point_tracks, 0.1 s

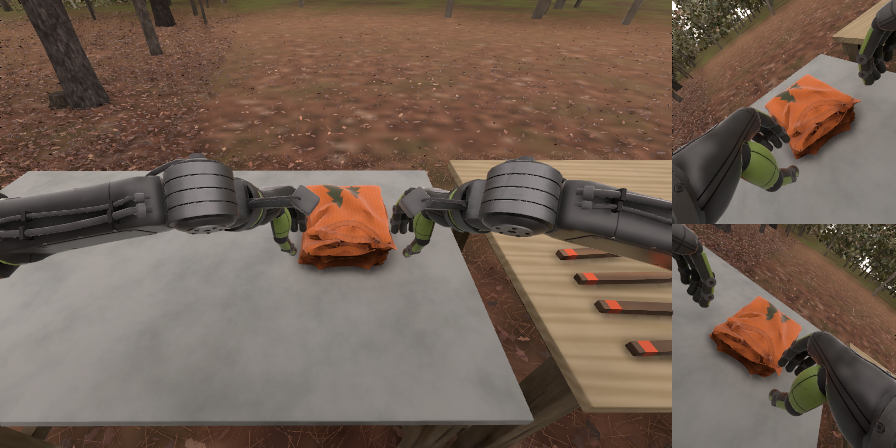R 117 25 501, -20 66 72, -17 -75 64, 35, tips 15 22 124, 21 72 125, 4 72 125, -12 72 122, -28 75 109. L -70 22 503, 18 66 73, -16 75 -64, 35, tips 14 -22 125, 21 -72 125, 4 -72 125, -13 -73 121, -28 -74 109. Base. Head 0 42. Camera 504, 0 -74 -67
0: (433.0, 185.2, 0.414)
1: (407.7, 250.4, 0.483)
2: (397.6, 225.7, 0.518)
3: (0.015, 0.022, 0.124)
4: (0.021, 0.072, 0.125)
5: (0.004, 0.072, 0.125)
6: (-0.012, 0.072, 0.122)
7: (-0.028, 0.075, 0.109)
10: (270.7, 183.5, 0.415)
11: (290.5, 248.5, 0.485)
12: (298.3, 224.0, 0.520)
13: (0.014, -0.022, 0.125)
14: (0.021, -0.072, 0.125)
15: (0.004, -0.072, 0.125)
16: (-0.013, -0.073, 0.121)
17: (-0.028, -0.074, 0.109)
base: (0.000, 0.000, 0.000)
head: (0.000, 0.732)

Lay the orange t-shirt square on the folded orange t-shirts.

0: (433.6, 184.9, 0.414)
1: (408.8, 252.0, 0.481)
2: (397.4, 224.1, 0.520)
3: (0.015, 0.018, 0.124)
4: (0.021, 0.076, 0.125)
5: (0.004, 0.076, 0.125)
6: (-0.012, 0.076, 0.122)
7: (-0.028, 0.079, 0.109)
10: (271.7, 183.2, 0.417)
11: (290.7, 250.2, 0.484)
12: (299.7, 221.9, 0.525)
13: (0.015, -0.018, 0.125)
14: (0.021, -0.076, 0.125)
15: (0.004, -0.076, 0.125)
16: (-0.013, -0.077, 0.121)
17: (-0.028, -0.079, 0.109)
head: (0.000, 0.733)
